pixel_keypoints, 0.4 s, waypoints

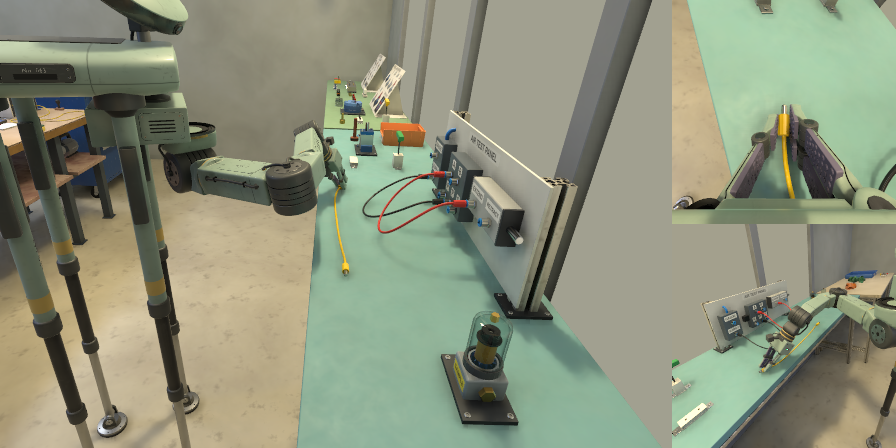R 13 -140 1368, 36 45 82, 91 -1 -40, 14. Base. Camera 503, 5 -90 -44

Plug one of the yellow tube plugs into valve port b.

R489401497500432495506431499 B500500500
